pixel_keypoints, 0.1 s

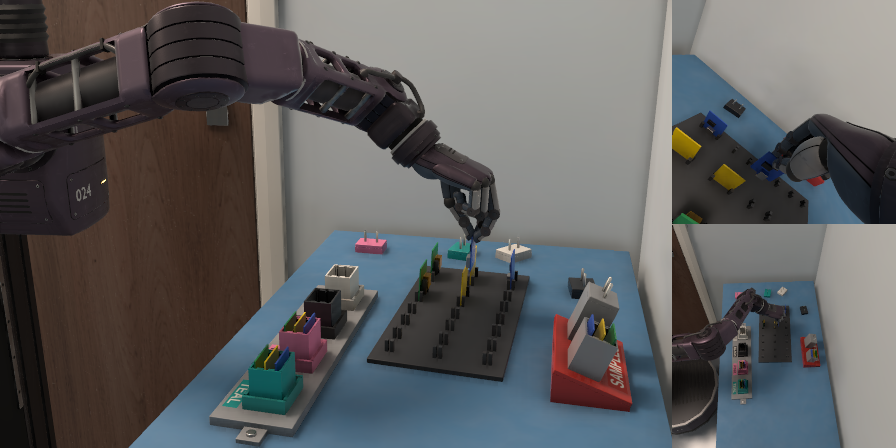R 169 9 939, 16 96 24, 94 -7 -35, 0, tips 13 36 104, 21 43 105, 5 44 105, -8 34 50, -18 33 45. Base. Camera 400, -2 -96 -29

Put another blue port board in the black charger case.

R578355478585502478601500478t507538471i493478487m498480486r500500499l500500499 B500500500
